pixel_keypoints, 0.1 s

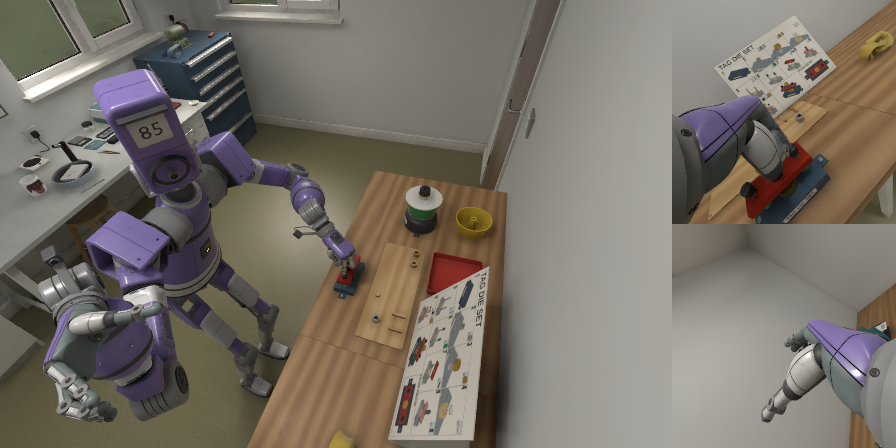R -252 153 406, 96 -6 -26, -16 67 -73, 96, tips 15 -12 123, 21 106 124, 4 106 125, -13 107 122. L 27 155 1118, 18 82 54, -73 -25 63, 0, tips 21 -44 80, 17 -48 125, 6 -44 75, -10 -40 66. Base. Camera 1009, -7 -69 -72

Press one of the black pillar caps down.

R218683500318627500260764500 L502530512505570512509573513t501500500i500501500m500501501r500500500 B500500500
